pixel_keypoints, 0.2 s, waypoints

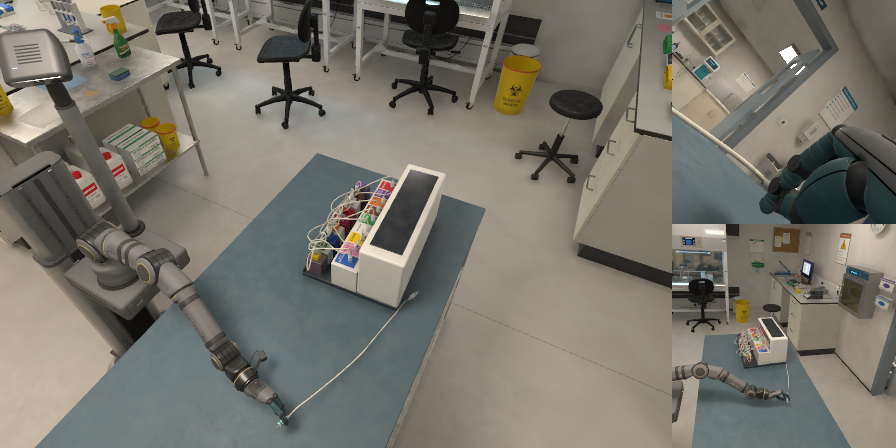R -136 489 1030, 52 84 17, 50 -14 -85, 0, tips 10 41 101, 17 31 100, 7 57 111. Base. Camera 1977, -1 -69 -72

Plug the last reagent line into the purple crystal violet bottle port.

R419734495t508528482i498494496m496467482 B500500500
